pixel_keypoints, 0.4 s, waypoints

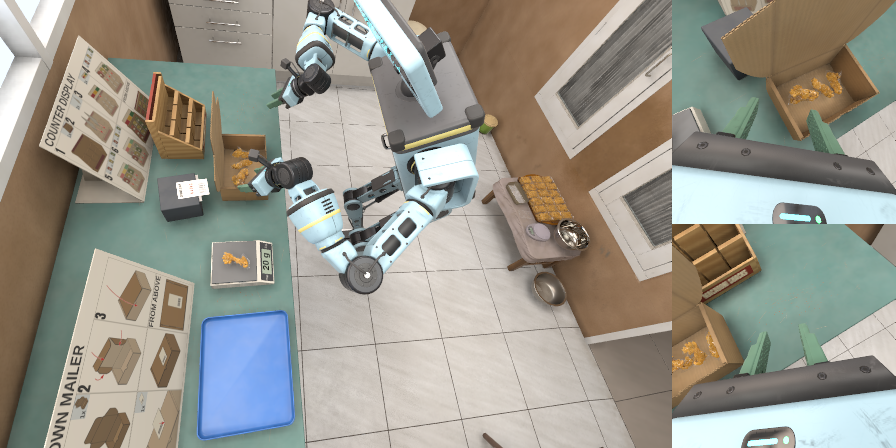R -226 -444 1177, -79 10 60, 24 -85 47, 41. L -254 -132 975, -72 -1 70, 50 -71 50, 68. Base. Camera 987, 18 -46 -87

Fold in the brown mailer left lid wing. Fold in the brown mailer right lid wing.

R455269450433311455431286451 L419404431416411454393428457 B500500500
